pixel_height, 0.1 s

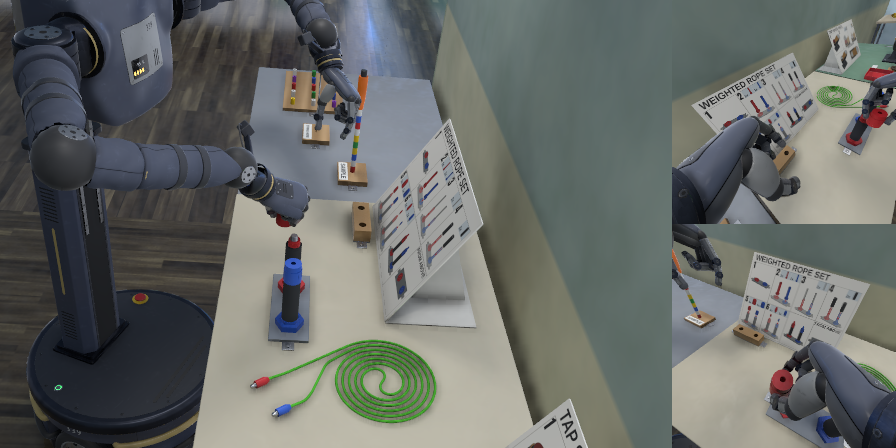R -28 844 1208, -7 89 44, 99 1 14, 18, tips 15 24 124, 15 68 125, 6 45 63, -10 42 56, -22 42 51. L 59 780 1460, -23 88 -41, -86 1 50, 32, tips 14 -14 124, 15 -79 126, 6 -43 74, -10 -40 66, -22 -39 60. Base. Camera 1024, 5 58 81, 100 -9 0

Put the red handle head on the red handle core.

R293216188500491500485t501513497i501488497m500499501r499502499l500500500 L331128243500500500499t500500500i500500500m500500500r500500500l500500500 B500500500
